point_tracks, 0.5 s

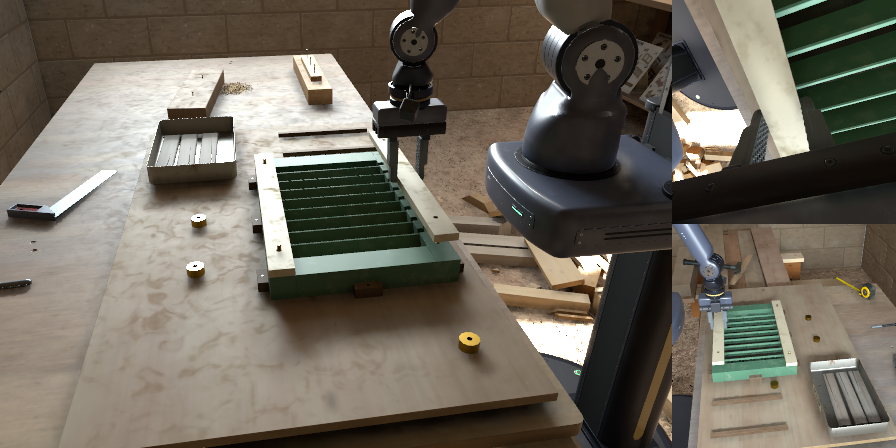R 119 -86 999, 1 88 48, -99 9 -14, 35. Base. Camera 520, 0 -88 -48
0: (408.8, 102.6, 0.942)
1: (421.1, 170.8, 1.003)
2: (389.5, 173.3, 0.995)
base: (0.000, 0.000, 0.000)

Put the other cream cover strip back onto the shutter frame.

0: (408.3, 104.5, 0.943)
1: (410.4, 173.2, 1.003)
2: (398.9, 174.1, 1.000)
